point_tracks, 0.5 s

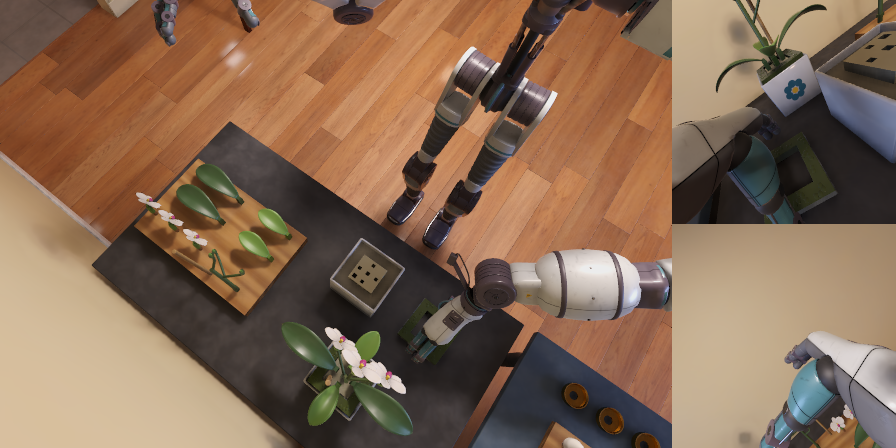R -218 -346 704, 25 97 -8, -96 23 -19, 119, tips 21 -14 152, 30 130 154, 6 130 155. L 250 269 1064, 0 32 95, 66 -71 24, 119, tips 22 25 145, 30 -141 147, 6 -142 148. Base. Camera 1147, 0 -32 -95
0: (193.6, -40.8, 0.714)
1: (248.8, 17.1, 0.717)
2: (167.3, 28.2, 0.691)
3: (0.021, -0.014, 0.152)
4: (0.030, 0.130, 0.154)
5: (0.006, 0.130, 0.155)
10: (442.0, 321.5, 0.950)
11: (446.3, 305.6, 1.081)
12: (414.4, 346.9, 1.047)
13: (0.022, 0.025, 0.145)
14: (0.030, -0.141, 0.147)
15: (0.006, -0.142, 0.148)
base: (0.000, 0.000, 0.000)

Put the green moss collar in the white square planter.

0: (193.4, -40.9, 0.713)
1: (248.7, 17.1, 0.717)
2: (167.1, 28.1, 0.691)
10: (441.5, 320.7, 0.968)
11: (445.8, 305.1, 1.098)
12: (414.4, 345.7, 1.064)
13: (0.022, 0.026, 0.145)
